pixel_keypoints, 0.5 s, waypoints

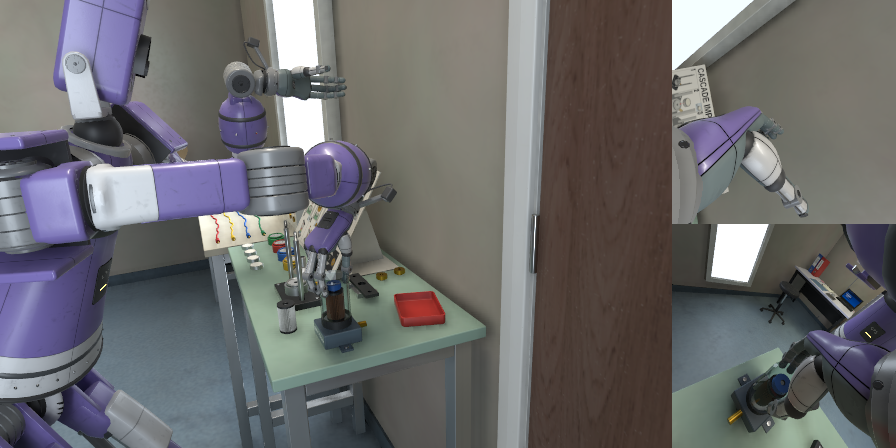R -6 113 882, 8 96 28, -67 26 -69, 52, tips 15 12 124, 24 79 125, 6 79 125, -10 43 56. L -6 -353 1103, 95 -2 -31, -31 1 -95, 96, tips 15 12 123, 21 -106 124, 4 -106 125, -13 -107 122. Base. Camera 473, -8 -96 -28

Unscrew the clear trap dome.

R491498500516579491476596510t501493500i500507500m500508500r500499503 L451287500 B500500500
